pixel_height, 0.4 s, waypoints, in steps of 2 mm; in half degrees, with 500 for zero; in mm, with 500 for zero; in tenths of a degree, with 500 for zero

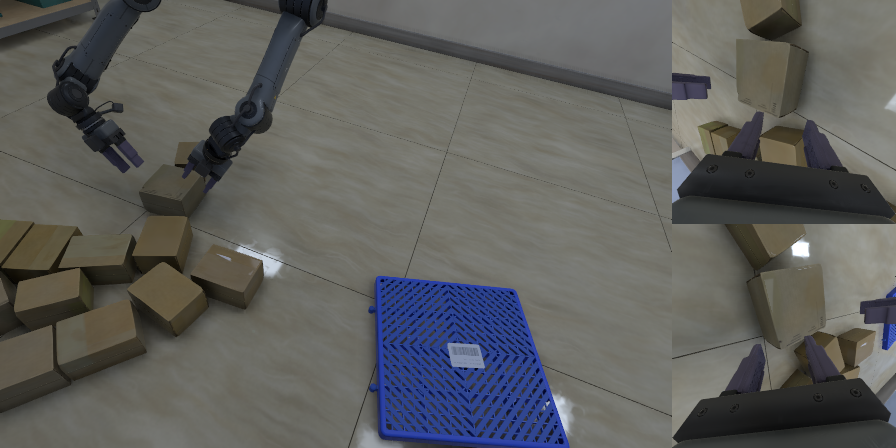R -523 687 839, 52 84 -13, 82 -54 -21, 56. L -322 684 787, -52 84 12, 81 54 -22, 56. Base. Camera 835, 7 72 69, 100 -9 0

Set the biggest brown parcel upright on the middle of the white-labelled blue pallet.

R135162065495496486500 L194175064505495514500 B500500500
